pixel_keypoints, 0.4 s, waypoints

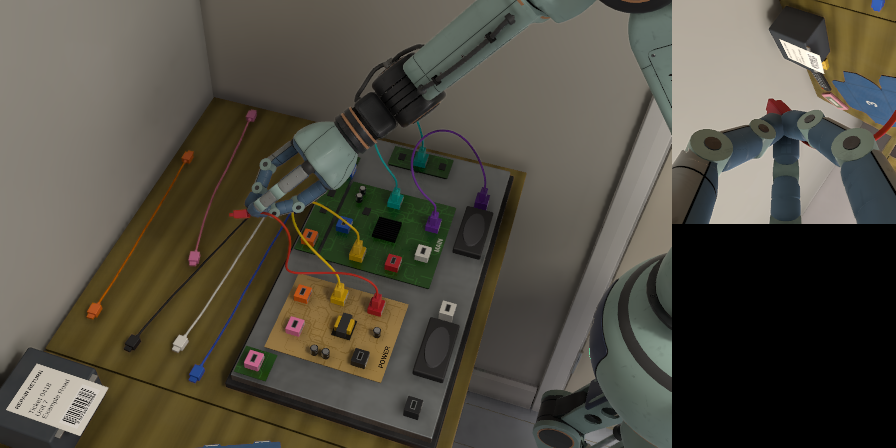R -104 -26 1107, -79 59 14, 50 76 -41, 0, tips 0 -7 148, 7 1 148, -4 4 148. Base. Camera 1907, 0 -65 -76

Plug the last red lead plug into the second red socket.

R534389499460447518464469504t500517491i479491486m518488487 B500500500
